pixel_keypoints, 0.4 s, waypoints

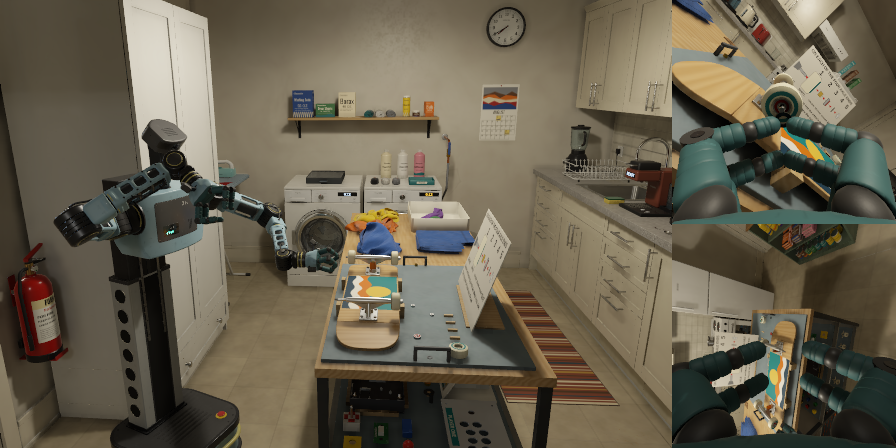R -306 -19 1394, 71 68 -19, -66 73 14, 30, tips 19 -23 109, 19 23 109, -19 23 109, -19 -23 109. L 17 141 1912, 100 1 -9, -7 -53 -84, 5, tips 19 10 109, 19 -11 109, -19 -6 107, -19 7 107. Base. Camera 738, -1 -96 -26

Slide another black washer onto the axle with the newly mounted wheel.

R363446500397476500384500500t500500500i500500500m500500501r500500500 L474553501504553503505555498t500497498i500504498m500501500r500499500 B500500500
